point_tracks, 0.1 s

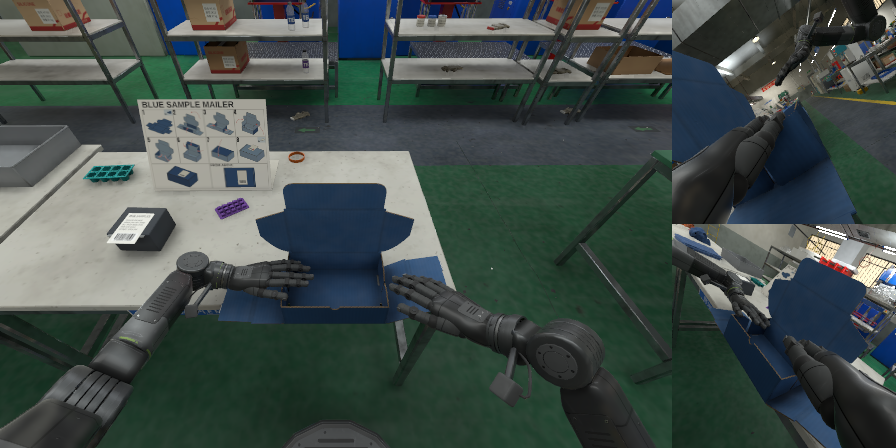R 167 206 539, -32 58 75, -56 -75 35, 29, tips 55 104 75, 27 143 97, 4 153 102, -17 145 97, -40 123 85. L -133 188 704, 61 60 52, -79 46 40, 28, tips 56 -104 74, 27 -144 97, 4 -150 106, -17 -144 97, -39 -122 86. Base. Head 0 46. Camera 1446, 0 -69 -72
0: (462.8, 307.7, 0.449)
1: (430.3, 341.5, 0.531)
2: (413.1, 318.8, 0.548)
3: (0.055, 0.104, 0.075)
4: (0.027, 0.143, 0.097)
5: (0.004, 0.153, 0.102)
6: (-0.017, 0.145, 0.097)
7: (-0.040, 0.123, 0.085)
10: (245.2, 273.8, 0.642)
11: (275.5, 301.2, 0.714)
12: (289.3, 294.4, 0.695)
13: (0.056, -0.104, 0.074)
14: (0.027, -0.144, 0.097)
15: (0.004, -0.150, 0.106)
16: (-0.017, -0.144, 0.097)
17: (-0.039, -0.122, 0.086)
base: (0.000, 0.000, 0.000)
head: (-0.001, 0.803)

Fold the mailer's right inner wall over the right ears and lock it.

0: (439.2, 289.2, 0.464)
1: (412.8, 323.7, 0.548)
2: (396.9, 302.3, 0.565)
4: (0.026, 0.143, 0.097)
6: (-0.018, 0.145, 0.097)
10: (247.1, 278.1, 0.650)
11: (275.1, 305.7, 0.723)
12: (290.7, 298.4, 0.702)
13: (0.058, -0.098, 0.081)
14: (0.027, -0.143, 0.097)
15: (0.004, -0.153, 0.102)
17: (-0.041, -0.118, 0.090)
